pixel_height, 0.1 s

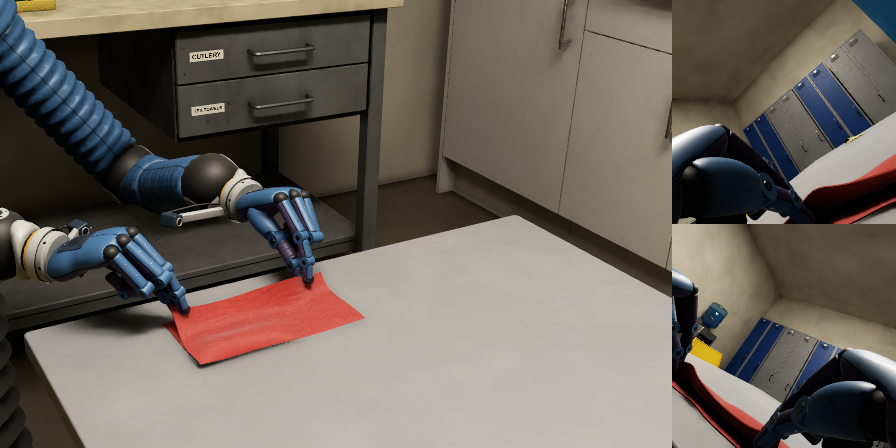R -168 533 938, 79 60 -16, 52 -78 -34, 0, tips 16 32 144, 15 42 143, 6 38 69, -9 36 57. L -23 535 1028, 46 60 -66, -52 78 34, 0, tips 16 -30 144, 15 -43 143, 6 -38 71, -9 -35 58. Camera 560, 1 41 91, 100 -3 0

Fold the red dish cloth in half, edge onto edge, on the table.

R177304028t501527497i505476485m500500498r500499500 L304273026500500500501t501473497i505525485m500500498r500500501
